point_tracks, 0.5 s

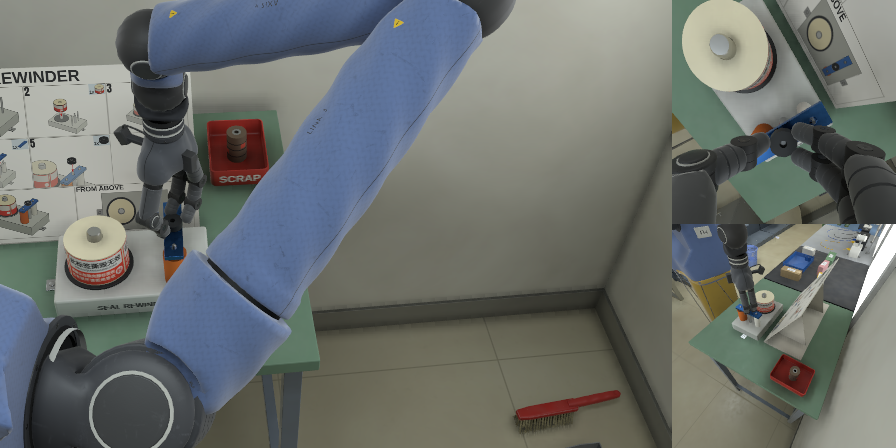R -263 -12 1465, -6 70 71, 45 -62 65, 23, tips 0 -27 176, 15 18 178, -15 19 178. Camera 1203, 7 -70 -71
0: (165.9, 159.4, 1.380)
1: (163.3, 223.7, 1.452)
2: (178.4, 207.3, 1.479)
3: (0.000, -0.027, 0.176)
4: (0.015, 0.018, 0.178)
5: (-0.015, 0.019, 0.178)

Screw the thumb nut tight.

0: (165.8, 160.0, 1.380)
1: (163.8, 217.2, 1.463)
2: (179.1, 214.9, 1.469)
3: (0.000, -0.012, 0.171)
4: (0.015, 0.006, 0.174)
5: (-0.015, 0.008, 0.174)
